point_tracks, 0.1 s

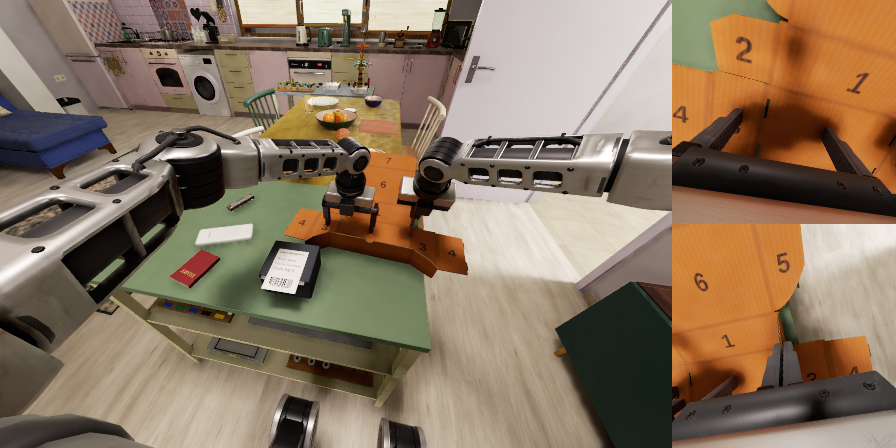R 206 -28 580, 10 39 91, 97 17 -18, 2. L 36 1 613, 2 67 74, 97 17 -19, 110. Base. Camera 433, 0 -73 -68
0: (427.1, 187.1, 0.471)
1: (410.2, 211.5, 0.582)
2: (418.9, 212.9, 0.578)
10: (349.4, 189.0, 0.525)
11: (372.0, 227.6, 0.601)
12: (325.6, 219.3, 0.626)
base: (0.000, 0.000, 0.000)

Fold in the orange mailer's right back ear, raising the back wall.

0: (426.2, 192.4, 0.468)
1: (409.5, 216.2, 0.579)
2: (418.8, 217.7, 0.575)
10: (348.8, 196.1, 0.541)
11: (371.0, 232.4, 0.619)
12: (325.7, 224.6, 0.642)
base: (0.000, 0.000, -0.001)
